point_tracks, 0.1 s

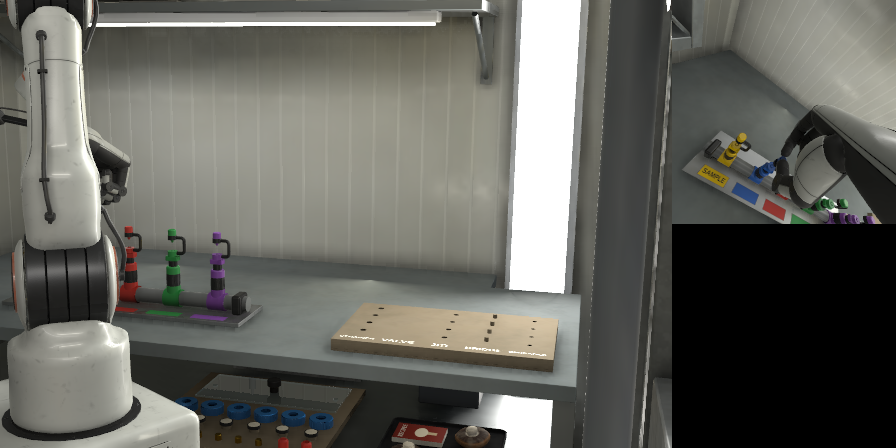R -466 -2 1650, -1 98 19, 28 -18 94, 0, tips 24 51 155, 26 80 157, 9 63 90, -14 61 81, -31 59 73. Base. Camera 472, 1 -98 -19
0: (82.9, 157.9, 1.628)
1: (83.0, 222.7, 1.641)
2: (88.8, 220.8, 1.660)
3: (0.024, 0.051, 0.155)
4: (0.026, 0.080, 0.157)
5: (0.009, 0.063, 0.090)
6: (-0.014, 0.061, 0.081)
7: (-0.031, 0.059, 0.073)
base: (0.000, 0.000, 0.000)

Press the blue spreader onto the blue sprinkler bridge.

0: (83.3, 159.7, 1.628)
1: (83.3, 224.5, 1.642)
2: (89.1, 222.6, 1.660)
3: (0.025, 0.056, 0.153)
4: (0.027, 0.075, 0.154)
6: (-0.015, 0.061, 0.080)
